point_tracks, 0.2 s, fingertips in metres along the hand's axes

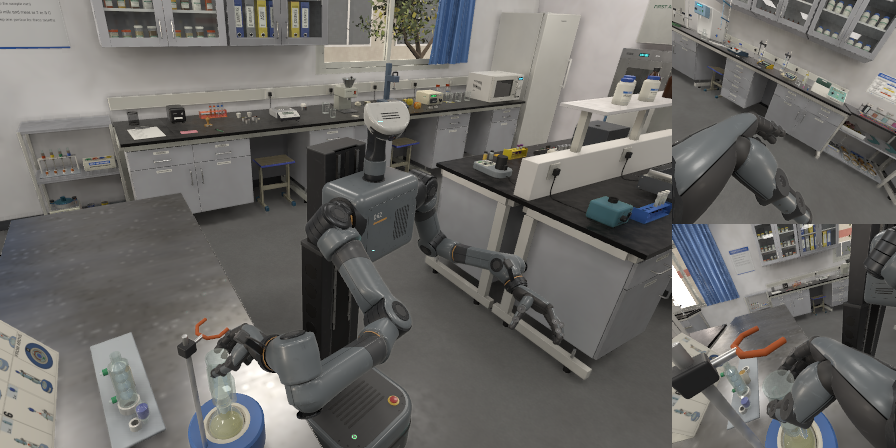R -230 273 814, -77 59 25, -6 -46 89, 39, tips 18 19 124, 26 75 125, 6 74 124, -14 42 57. L 551 296 1127, -33 81 -48, -93 -18 32, 96, tips 17 13 122, 29 -106 123, 6 -107 125, -18 -107 121. Base. Camera 887, 3 -89 -46
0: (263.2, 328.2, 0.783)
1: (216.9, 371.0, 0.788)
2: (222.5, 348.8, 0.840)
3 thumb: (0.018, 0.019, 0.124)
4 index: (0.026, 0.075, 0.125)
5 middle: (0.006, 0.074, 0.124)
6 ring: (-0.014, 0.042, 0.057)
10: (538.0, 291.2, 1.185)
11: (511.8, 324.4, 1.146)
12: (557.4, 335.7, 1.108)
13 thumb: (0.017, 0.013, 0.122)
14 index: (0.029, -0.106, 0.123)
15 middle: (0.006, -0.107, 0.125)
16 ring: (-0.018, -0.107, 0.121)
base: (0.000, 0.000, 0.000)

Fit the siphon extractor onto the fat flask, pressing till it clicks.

0: (263.3, 329.9, 0.785)
1: (217.8, 369.6, 0.796)
2: (222.0, 353.0, 0.835)
3 thumb: (0.023, 0.051, 0.114)
4 index: (0.025, 0.058, 0.121)
5 middle: (0.006, 0.059, 0.119)
6 ring: (-0.013, 0.042, 0.057)
10: (538.0, 291.2, 1.185)
11: (511.8, 324.3, 1.146)
12: (557.3, 335.6, 1.109)
